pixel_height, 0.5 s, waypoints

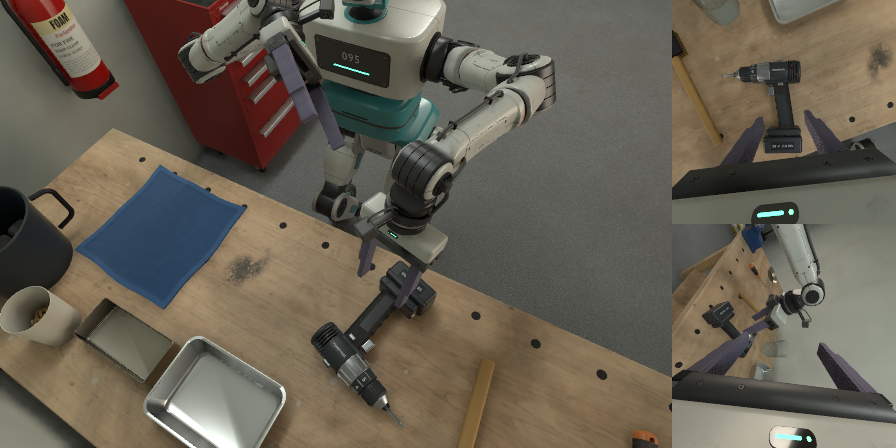R -50 446 461, 34 32 -88, -25 -87 -42, 128. L 39 648 281, -17 97 -18, -73 0 68, 75. Camera 804, -6 84 53, 100 7 0

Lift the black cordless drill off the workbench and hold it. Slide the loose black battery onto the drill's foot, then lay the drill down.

R322127358500500500501 L381284153500500500500
